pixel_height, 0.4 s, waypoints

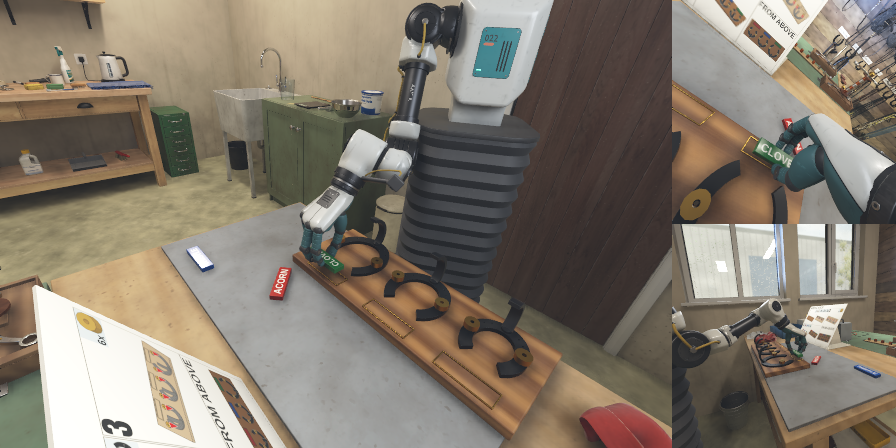R -4 383 537, 0 100 0, -74 0 -67, 21, tips 15 28 124, 24 64 125, 6 65 125, -10 42 56, -22 42 51. Base. Camera 447, 2 50 87, 100 -5 0

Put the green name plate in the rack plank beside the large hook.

R324257058500500500485t501515496i499492498m500492497r500500500l500500500 B500500500
